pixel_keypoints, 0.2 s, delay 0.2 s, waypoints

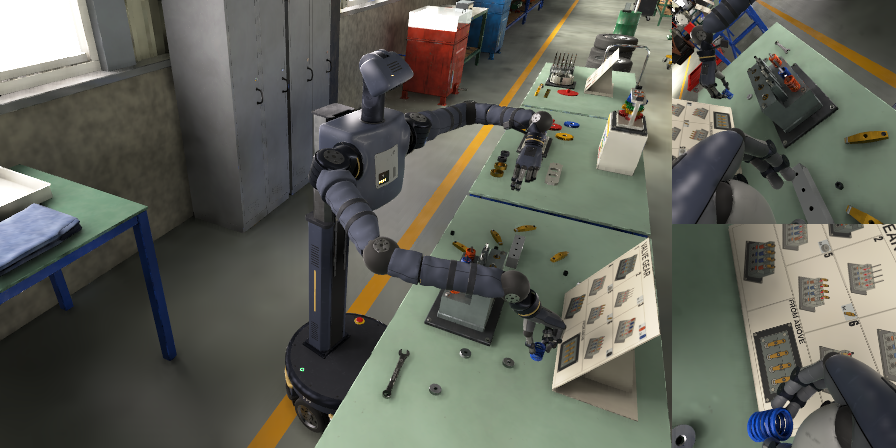R 509 307 1196, 6 95 31, 95 -15 29, 24, tips 15 26 124, 23 66 125, 6 65 125, -10 40 61, -21 40 55. L 628 -138 1655, -3 85 53, 47 -45 76, 36, tips 15 -21 124, 24 -72 126, 7 -72 125, -10 -40 66, -21 -39 60. Base. Camera 1823, 3 -85 -53

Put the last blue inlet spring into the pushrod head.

R687555513682622514689617514t500508498i500495499m500496498r500502497l500502497 L687391500681435498678443502t499500500m500500500r500500500l500500500 B500500501
